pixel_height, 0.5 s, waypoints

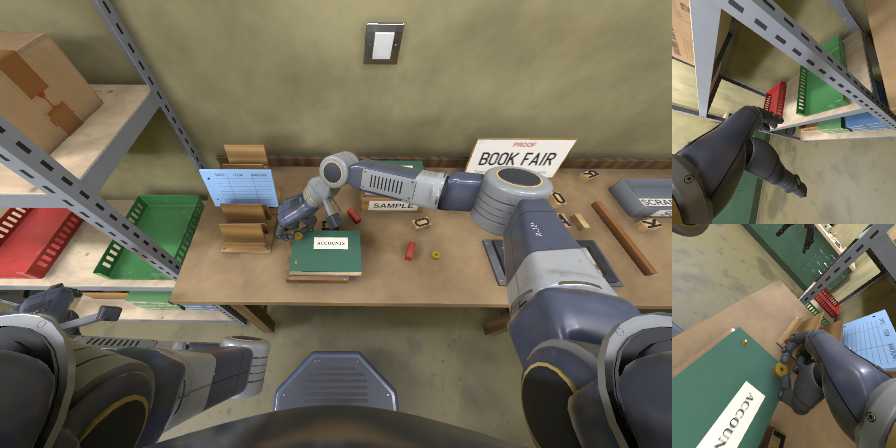R -101 568 346, 0 100 0, -99 0 -16, 4, tips 11 33 107, 23 61 109, 6 44 70, -9 40 63, -21 39 57. L -542 543 124, -34 94 -6, 51 13 -85, 96, tips 15 12 123, 21 -106 124, 4 -106 125, -13 -107 122, -28 -104 102. Base. Head 0 56. Camera 628, 0 83 56, 100 0 0

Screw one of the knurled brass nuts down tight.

R297235058500500500496t508497499i494501499m500500499r500500500l500500500 L076319085 B500500500
